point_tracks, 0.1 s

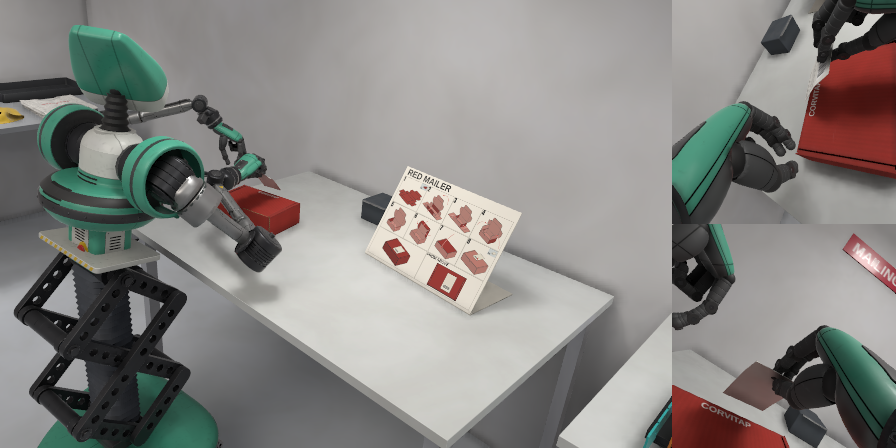R -251 -169 1960, 43 27 86, 39 -92 10, 0, tips 15 41 124, 24 52 125, 6 53 125, -10 43 56, -22 41 51. L -361 -218 2063, -5 91 41, -100 -2 -9, 12, tips 15 -33 124, 24 -60 125, 6 -60 125, -10 -40 66, -22 -39 60. Base. Camera 858, 6 -91 -42
0: (238.3, 158.5, 1.857)
1: (257.8, 174.5, 1.959)
2: (260.2, 169.0, 1.961)
3: (0.015, 0.041, 0.124)
4: (0.024, 0.052, 0.125)
5: (0.006, 0.053, 0.125)
6: (-0.010, 0.043, 0.056)
7: (-0.022, 0.041, 0.051)
10: (230.5, 126.6, 2.014)
11: (226.5, 160.2, 2.062)
12: (235.8, 160.4, 2.065)
13: (0.015, -0.033, 0.124)
14: (0.024, -0.060, 0.125)
15: (0.006, -0.060, 0.125)
16: (-0.010, -0.040, 0.066)
17: (-0.022, -0.039, 0.060)
base: (0.000, 0.000, 0.000)

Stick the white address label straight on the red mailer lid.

0: (236.9, 165.4, 1.861)
1: (256.5, 181.1, 1.964)
2: (258.9, 175.6, 1.965)
3: (0.016, 0.050, 0.121)
4: (0.022, 0.047, 0.123)
5: (0.005, 0.049, 0.123)
7: (-0.021, 0.042, 0.051)
10: (230.5, 126.6, 2.014)
11: (226.5, 160.2, 2.062)
12: (235.9, 160.5, 2.065)
13: (0.015, -0.034, 0.124)
14: (0.024, -0.061, 0.125)
15: (0.007, -0.060, 0.125)
16: (-0.010, -0.041, 0.066)
17: (-0.021, -0.039, 0.060)
